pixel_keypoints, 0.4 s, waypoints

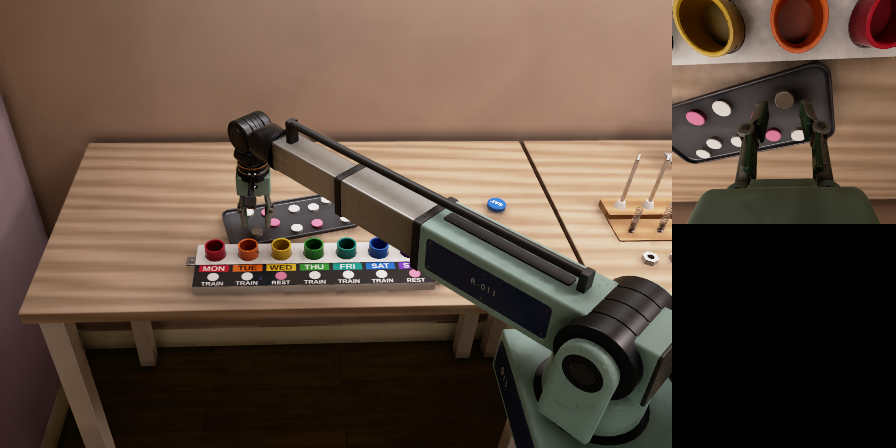R -177 -10 1483, -3 77 64, -100 2 -6, 38. Base. Camera 1842, 3 -77 -64

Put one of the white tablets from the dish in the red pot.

R417440511433504511407504510 B500500500
